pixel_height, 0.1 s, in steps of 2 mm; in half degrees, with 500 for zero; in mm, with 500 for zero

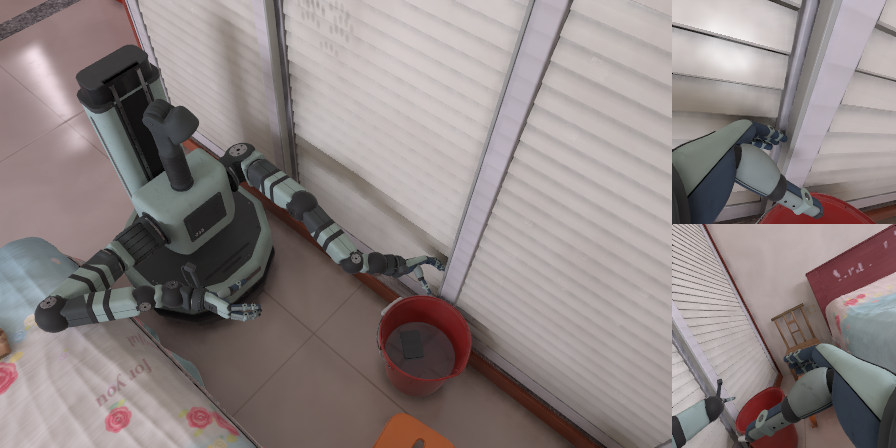R -232 1286 673, 88 17 45, 48 -15 -87, 81, tips 13 -10 103, 18 89 104, 3 90 105, -11 90 102. L 295 1447 810, 73 48 -49, -55 -1 -83, 81, tips 12 11 103, 18 -81 106, 3 -90 105, -10 -90 102. Camera 1828, 0 82 57, 100 0 0

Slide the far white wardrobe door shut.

R249294271 L435279190500502501499t500500500i500505501m500500500r500500500
